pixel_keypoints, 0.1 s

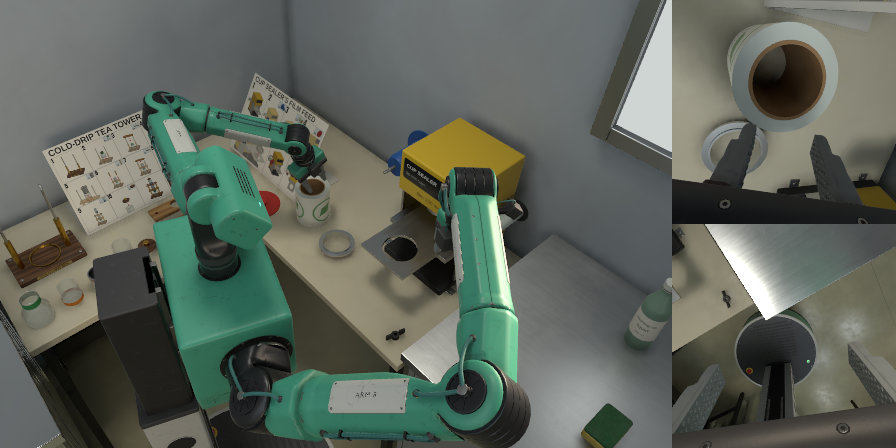R 230 85 1144, 0 70 71, 35 67 -66, 110. L -63 -129 1832, 24 53 82, 73 -65 21, 49. Base. Camera 2152, 0 -70 -71

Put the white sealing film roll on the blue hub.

R625500500601529500632601500 L463395510475431507460445502 B500500500
